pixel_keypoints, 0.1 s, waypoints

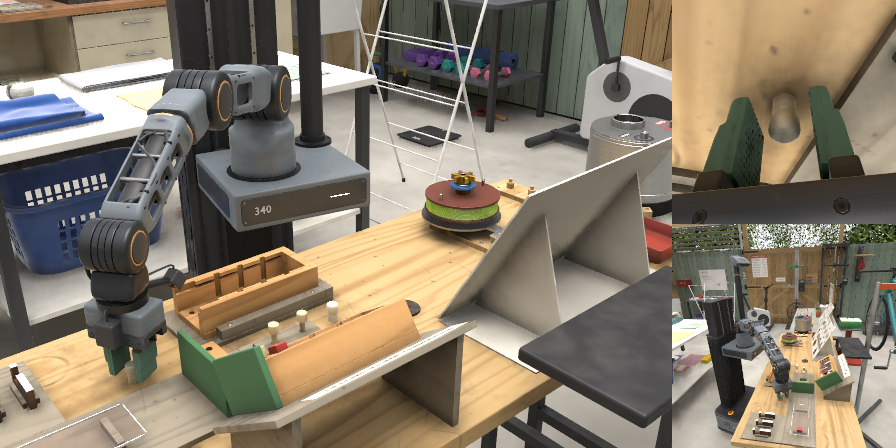R -290 201 1052, 2 91 41, 93 14 -35, 34. Base. Camera 630, -2 -91 -41

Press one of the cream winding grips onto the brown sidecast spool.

R286598500292706494303710505 B500500500
